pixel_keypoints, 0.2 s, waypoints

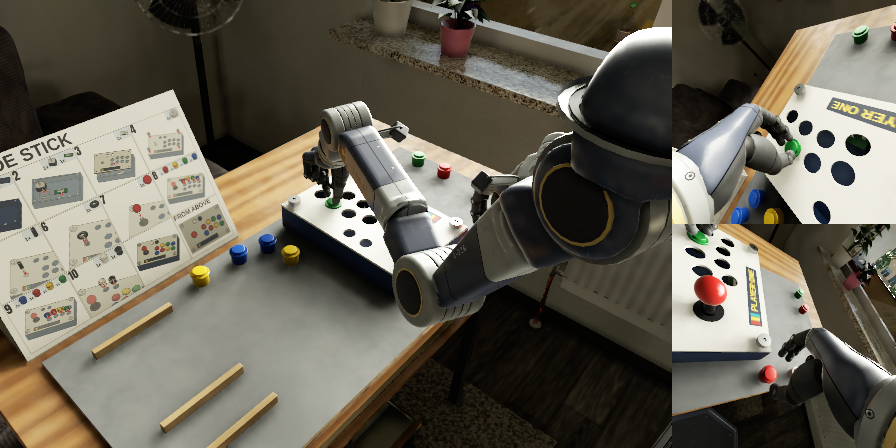R 279 6 1031, -2 78 62, -23 -61 76, 45, tips 14 17 124, 23 77 126, 6 77 125, -10 40 66, -22 39 60. L -4 -58 1085, -2 79 62, 28 60 -75, 13, tips 15 -32 124, 24 -60 125, 6 -60 125, -10 -40 66, -21 -39 60. Base. Camera 715, 2 -78 -62

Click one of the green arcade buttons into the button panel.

R663422500657519502643489498t500500500i500500500m500500500r500500500l500500500 L498376504499463506495452502t500499500i500498501m500500501r499500500l500500500 B500500500
